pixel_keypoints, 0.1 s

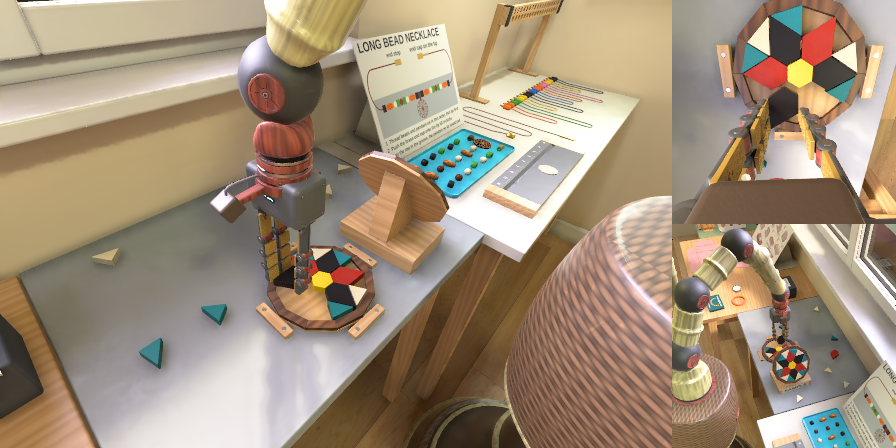R -70 73 510, -6 77 64, 76 45 -47, 36. Camera 1202, 5 -77 -64

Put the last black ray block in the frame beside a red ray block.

R452476499443558499466586500
